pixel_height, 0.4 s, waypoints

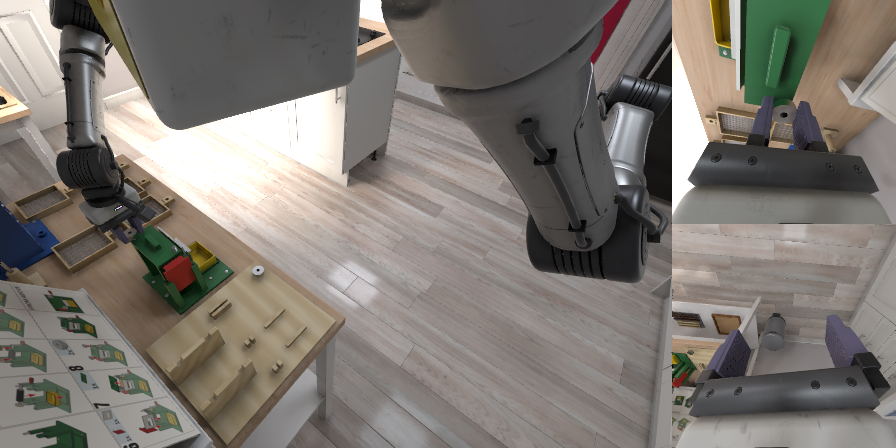R 476 407 519, -2 100 7, 91 4 -41, 94. L -451 557 504, 0 100 0, -56 0 -83, 27. Base. Camera 721, 2 72 69, 100 -3 0

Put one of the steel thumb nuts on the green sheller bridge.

R567182314 L129231161500613500474
